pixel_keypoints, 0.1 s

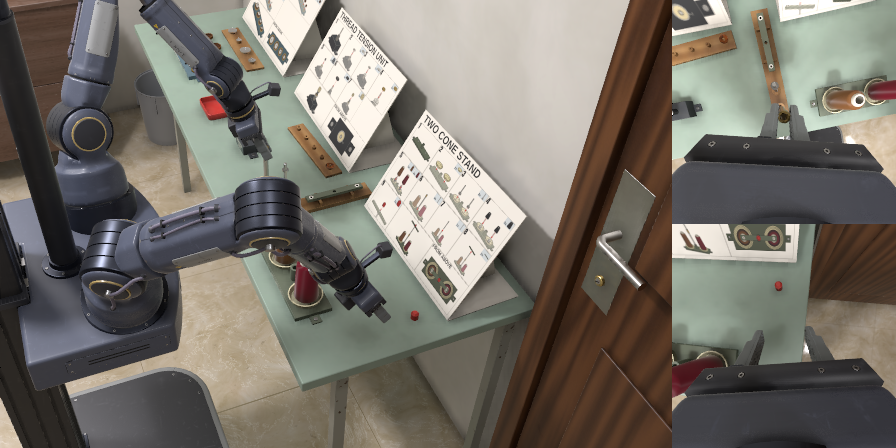R 80 168 1569, 38 46 80, 55 58 -60, 59. L -164 -170 1795, 36 66 67, 12 67 -73, 15. Base. Camera 1302, 4 -74 -67

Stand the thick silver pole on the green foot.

R516585500 L410317473432383475433372472 B500500500
